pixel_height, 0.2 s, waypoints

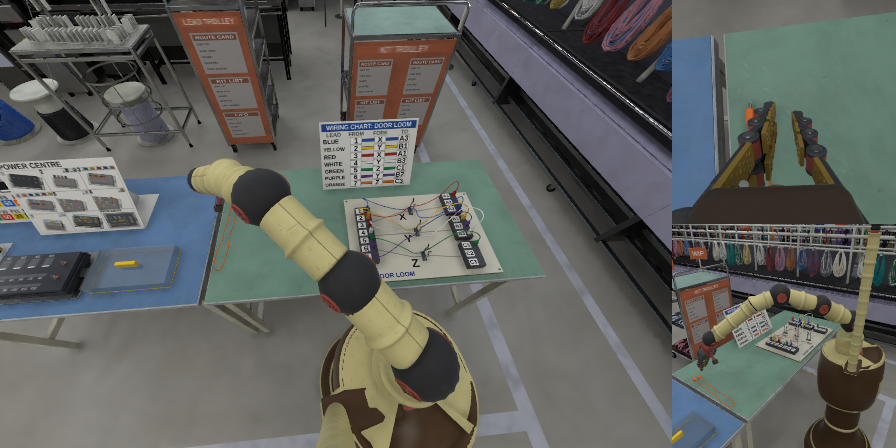R -412 803 671, 1 84 54, 100 0 -1, 19. Base. Head -13 57. Camera 894, 1 84 54, 100 -1 0

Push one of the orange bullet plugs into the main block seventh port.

R232192073503494501500 B500501500 E499500
